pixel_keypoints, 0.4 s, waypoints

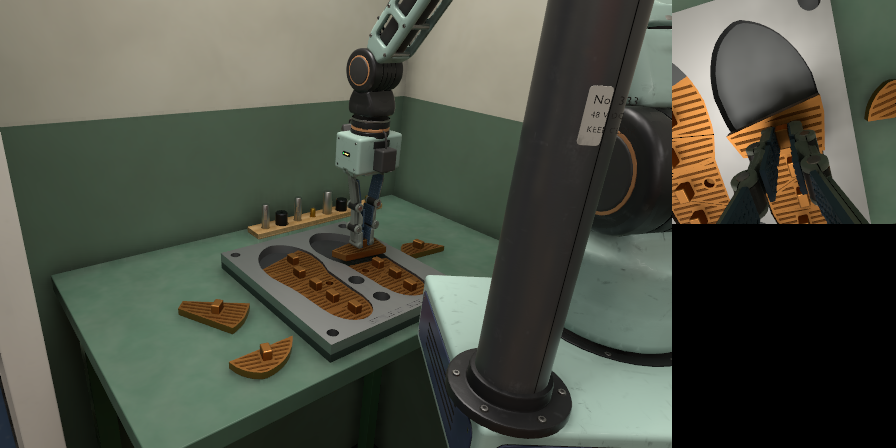R 46 18 891, -5 92 39, 78 -21 59, 12. Base. Camera 1284, 5 -92 -39

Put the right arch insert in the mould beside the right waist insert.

R530425504520522507529520499 B500500500
